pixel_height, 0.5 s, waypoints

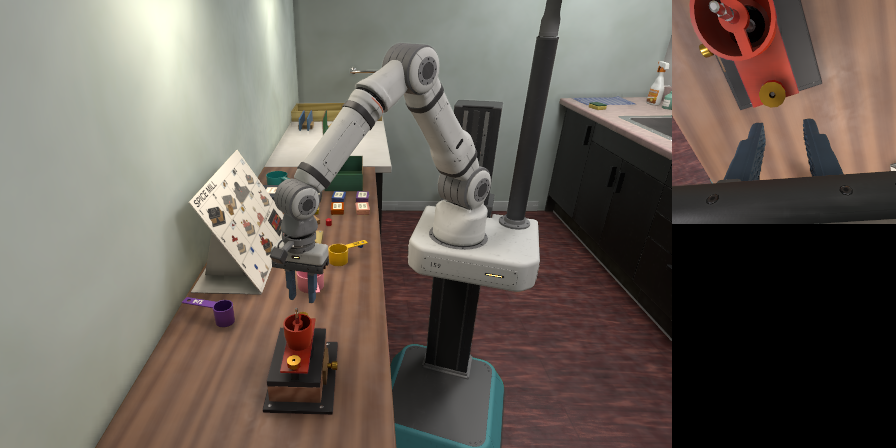R -86 564 781, -1 100 -3, -96 0 29, 34. Base. Camera 704, -1 45 89, 100 2 0

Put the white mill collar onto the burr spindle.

R307256125467500509508 B500500500
